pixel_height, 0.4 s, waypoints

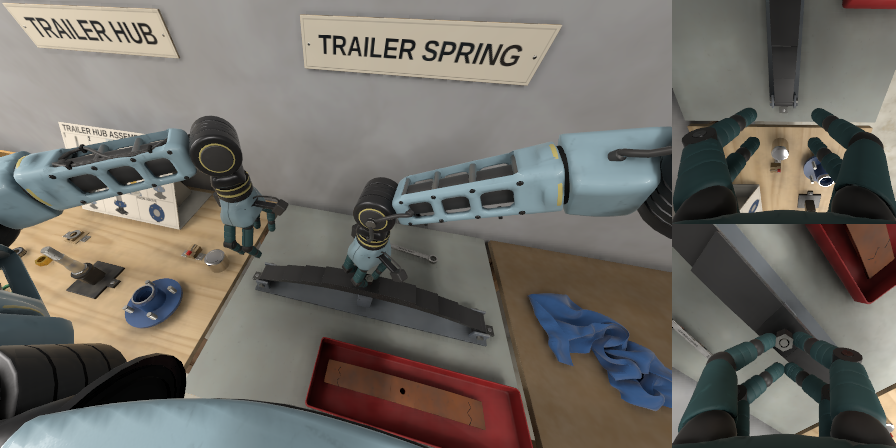R 68 471 253, 0 100 0, -83 0 -56, 15, tips 18 -15 130, 19 16 131, -19 7 128, -19 -7 128. L -174 396 299, 0 100 0, -23 0 -97, 56, tips 19 36 131, 19 -36 131, -19 -36 131, -19 36 131. Base. Camera 607, 0 76 65, 100 0 0

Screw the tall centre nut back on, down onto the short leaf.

R361279136500376500507t500497500i500502500m500504500r500496500 L256237211500500500501t500501500i500500500m500500500r500500500 B500500500
